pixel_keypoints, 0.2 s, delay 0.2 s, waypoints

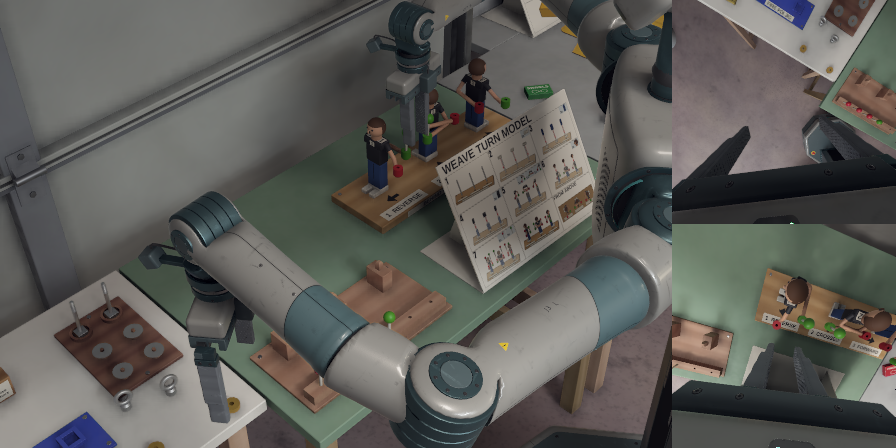R 165 -188 1960, 8 74 67, 60 -57 56, 36. L -139 202 1281, 5 76 65, 17 -65 74, 128. Base. Camera 1357, -5 -76 -65

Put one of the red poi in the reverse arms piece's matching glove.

R559362441554446443570422444 L386628500410661500383785500 B500500500
